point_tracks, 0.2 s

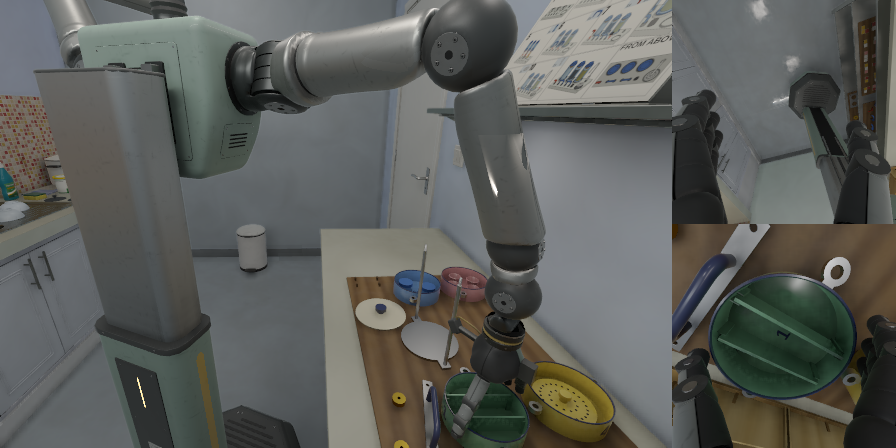R 271 326 553, -1 94 35, 80 -21 56, 126, tips 0 -86 139, 23 85 141, 0 84 140, -23 84 141. L -542 -426 1100, -2 94 35, 94 13 -31, 126, tips 0 76 145, 23 -74 147, 0 -74 147, -23 -74 147. Base. Camera 1367, 2 -94 -35
0: (497.0, 350.3, 0.510)
1: (461.2, 425.7, 0.512)
2: (503.9, 382.2, 0.594)
3: (0.000, -0.086, 0.139)
4: (0.023, 0.085, 0.141)
5: (0.000, 0.084, 0.140)
6: (-0.023, 0.084, 0.141)
10: (179.7, 68.1, 1.059)
11: (201.2, 105.4, 1.078)
12: (169.2, 104.8, 1.123)
13: (0.000, 0.076, 0.145)
14: (0.023, -0.074, 0.147)
15: (0.000, -0.074, 0.147)
16: (-0.023, -0.074, 0.147)
base: (0.000, 0.000, 0.000)

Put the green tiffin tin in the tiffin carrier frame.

0: (496.4, 351.4, 0.511)
1: (460.7, 426.8, 0.512)
2: (503.5, 383.2, 0.594)
6: (-0.023, 0.085, 0.140)
10: (179.5, 68.1, 1.059)
11: (201.1, 105.4, 1.078)
12: (169.1, 104.9, 1.123)
